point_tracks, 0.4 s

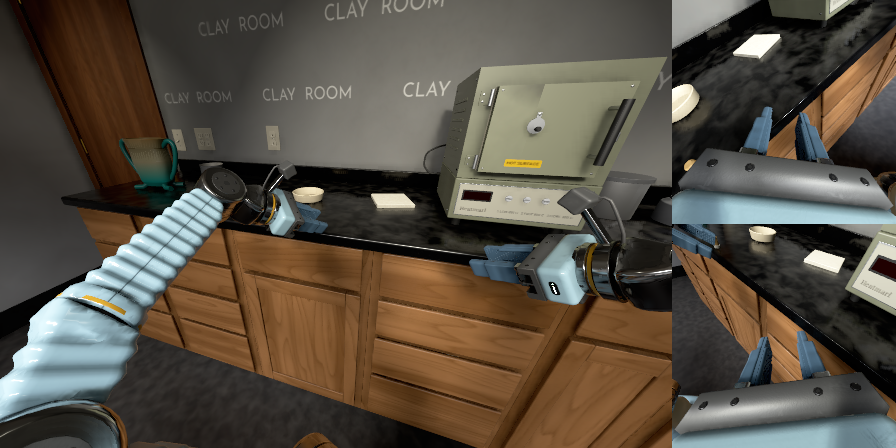R 263 64 390, -39 7 92, 80 -47 37, 36. L -45 -8 531, 68 17 71, 42 71 -57, 34. Camera 1173, 0 -91 -42
0: (583.1, 267.2, 0.279)
1: (477.1, 268.4, 0.379)
2: (494.8, 251.4, 0.400)
10: (271.3, 208.6, 0.446)
11: (320.3, 227.9, 0.516)
12: (311.9, 212.0, 0.547)

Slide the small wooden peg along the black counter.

0: (503.7, 246.9, 0.339)
1: (432.5, 237.9, 0.445)
2: (455.1, 232.0, 0.460)
10: (250.1, 208.5, 0.458)
11: (296.7, 215.7, 0.551)
12: (281.1, 208.4, 0.576)
